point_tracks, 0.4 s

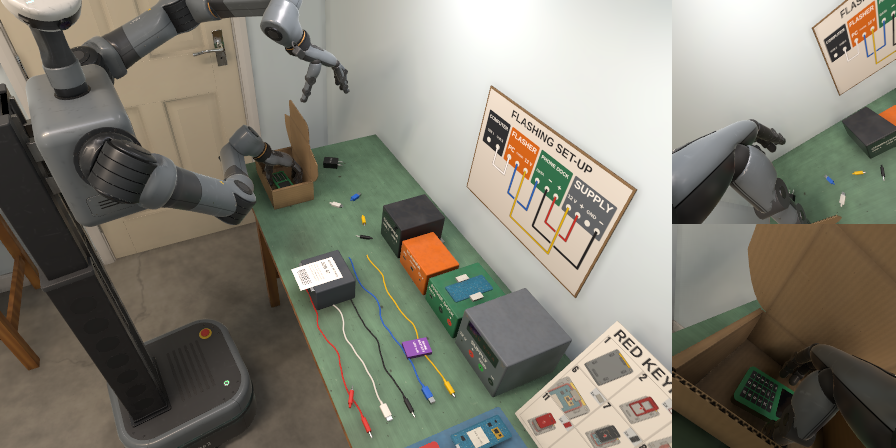R -179 -151 1568, 1 73 68, 93 -26 27, 64, tips 17 6 124, 27 86 125, 6 86 125, -16 87 121. L -30 -346 1216, 0 73 68, -87 34 -36, 96, tips 17 13 122, 29 -106 123, 6 -107 125, -18 -107 121. Base. Camera 990, 0 -73 -68
0: (278.6, 148.4, 1.486)
1: (270.1, 181.3, 1.557)
2: (293.8, 175.3, 1.579)
3: (0.017, 0.006, 0.124)
4: (0.027, 0.086, 0.125)
5: (0.006, 0.086, 0.125)
6: (-0.016, 0.087, 0.121)
10: (322.5, 45.7, 1.134)
11: (303.8, 96.5, 1.195)
12: (342.6, 85.9, 1.237)
13: (0.017, 0.013, 0.122)
14: (0.029, -0.106, 0.123)
15: (0.006, -0.107, 0.125)
16: (-0.018, -0.107, 0.121)
base: (0.000, 0.000, 0.000)

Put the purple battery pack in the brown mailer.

0: (274.8, 127.5, 1.421)
1: (265.1, 162.9, 1.491)
2: (291.8, 156.5, 1.515)
3: (0.017, 0.001, 0.124)
4: (0.028, 0.092, 0.125)
5: (0.006, 0.093, 0.125)
6: (-0.017, 0.092, 0.121)
10: (322.6, 45.7, 1.134)
11: (303.9, 96.5, 1.195)
12: (342.7, 85.9, 1.237)
